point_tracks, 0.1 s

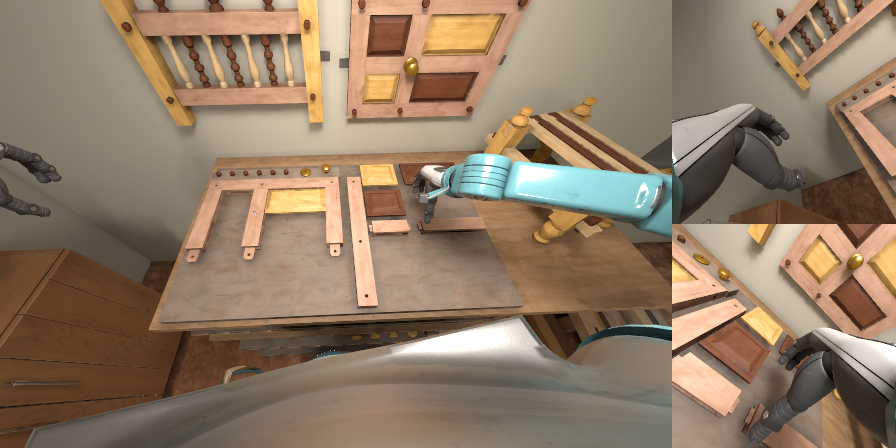R 226 -67 597, -1 51 86, -4 -86 51, 85, tips 15 -21 118, 21 80 125, 4 80 125. L -497 -54 380, -6 40 92, 29 89 -36, 54, tips 15 -12 125, 21 -81 126, 4 -82 125. Base. Head -11 55. Camera 567, 0 -57 -82
0: (438.0, 164.9, 0.494)
1: (424.5, 214.4, 0.570)
2: (415.5, 182.7, 0.624)
3: (0.015, -0.021, 0.118)
4: (0.021, 0.080, 0.125)
5: (0.004, 0.080, 0.125)
10: (-70.6, 139.0, 0.270)
11: (37.9, 210.3, 0.367)
12: (46.2, 173.7, 0.394)
13: (0.015, -0.012, 0.125)
14: (0.021, -0.081, 0.126)
15: (0.004, -0.082, 0.125)
base: (0.000, 0.000, 0.000)
head: (-0.199, 0.961)

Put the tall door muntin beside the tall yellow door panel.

0: (466.3, 169.1, 0.491)
1: (449.9, 219.4, 0.563)
2: (438.0, 188.2, 0.620)
3: (0.015, -0.020, 0.119)
4: (0.021, 0.078, 0.125)
10: (-70.7, 138.9, 0.270)
11: (37.8, 210.3, 0.366)
12: (46.1, 173.7, 0.394)
13: (0.015, -0.011, 0.125)
14: (0.021, -0.082, 0.126)
head: (-0.196, 0.961)
